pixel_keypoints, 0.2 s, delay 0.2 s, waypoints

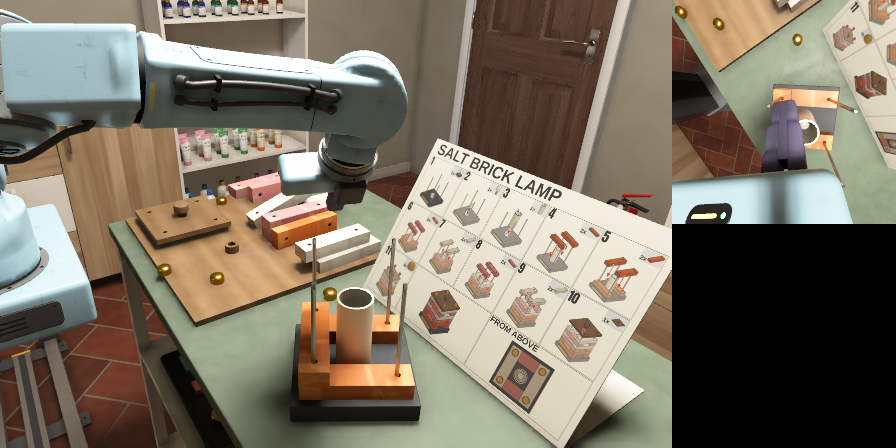R -2 -30 687, -15 50 85, 97 -10 23, 0. Base. Camera 544, 2 -89 -46

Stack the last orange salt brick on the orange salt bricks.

R513351657491442622506439625 B500500500
